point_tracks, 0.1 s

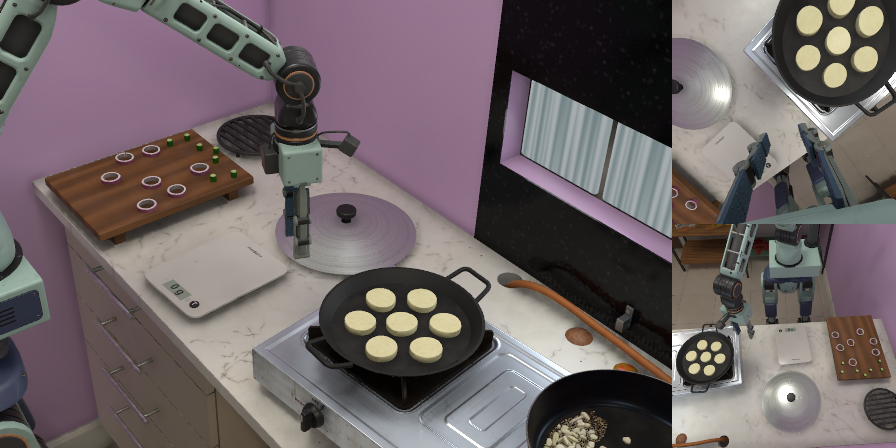R -62 17 1524, -1 82 57, 25 56 -79, 51. Base. Camera 1101, 2 -82 -57
0: (295.4, 169.6, 1.456)
1: (291.3, 221.4, 1.552)
2: (301.1, 246.6, 1.496)
base: (0.000, 0.000, 0.000)

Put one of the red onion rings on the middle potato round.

0: (272.2, 156.5, 1.487)
1: (266.4, 208.0, 1.583)
2: (281.0, 231.5, 1.529)
